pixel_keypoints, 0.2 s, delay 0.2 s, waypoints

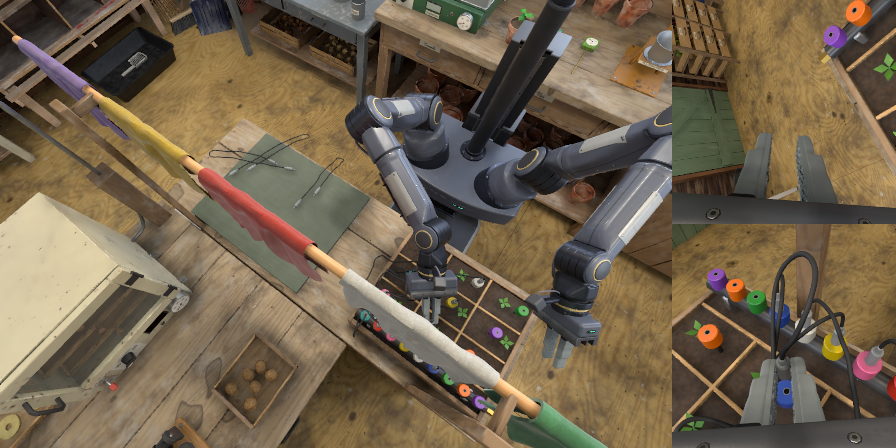R 238 237 791, 8 95 30, -100 7 2, 11. L 466 285 673, -3 95 31, -14 -31 94, 20. Base. Camera 1018, -5 -38 -92

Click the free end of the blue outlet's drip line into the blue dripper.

R594576504597639503589639503 L737621495719686493733706492 B500499500
